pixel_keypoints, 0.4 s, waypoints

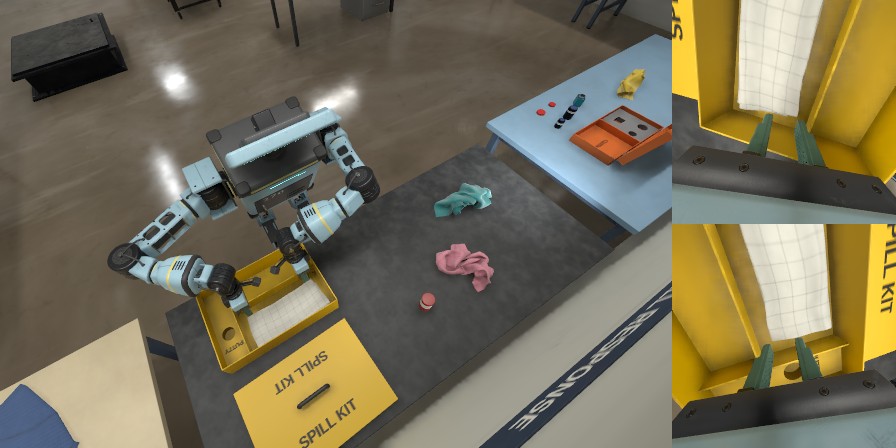R -319 303 1080, 16 66 74, 50 59 -63, 31. L -124 193 1139, 17 66 73, -50 -59 64, 31. Base. Camera 1973, -6 -53 -85

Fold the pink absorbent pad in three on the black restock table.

R393599432405613443410631443 L458543437463562446469578447 B500500500
